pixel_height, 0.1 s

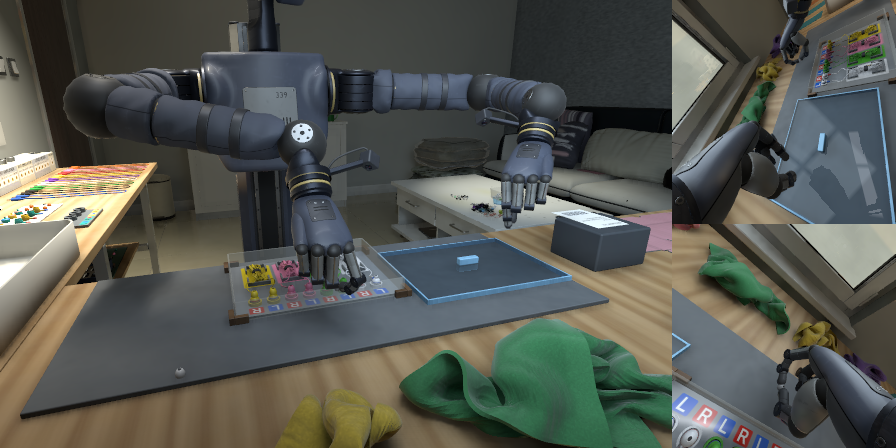R -6 268 519, 0 100 0, 30 1 -95, 0, tips 17 36 106, 26 53 108, 7 45 63, -10 42 56, -22 41 51. L 311 219 703, 0 100 0, 54 0 84, 7, tips 15 -31 125, 16 -63 126, 6 -43 74, -10 -40 66, -21 -39 59. Base. Camera 324, -1 30 95, 100 2 0

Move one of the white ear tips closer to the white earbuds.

R360302041499500500500t502510495i495491494m500500500r500501499l500501500 L510217104500500500500t499501500i500501500m500500499r500500500l501500499 B500500500
